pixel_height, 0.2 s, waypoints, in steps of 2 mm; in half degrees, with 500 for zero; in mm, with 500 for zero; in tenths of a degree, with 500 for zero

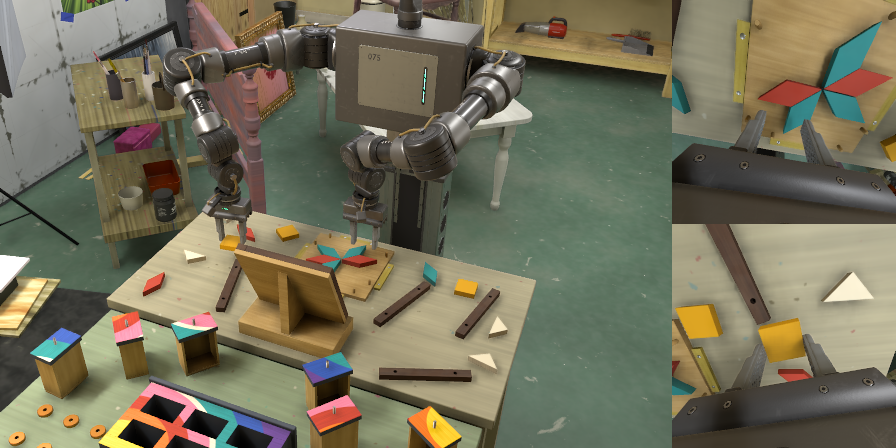R -278 1064 1546, 1 100 -1, -96 1 27, 52. L 82 1063 1527, 0 100 0, -92 0 39, 49. Base. Camera 1948, 0 55 84, 100 -1 0

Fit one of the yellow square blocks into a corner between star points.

R253240444500505497496 L386247444500499500513 B500500500
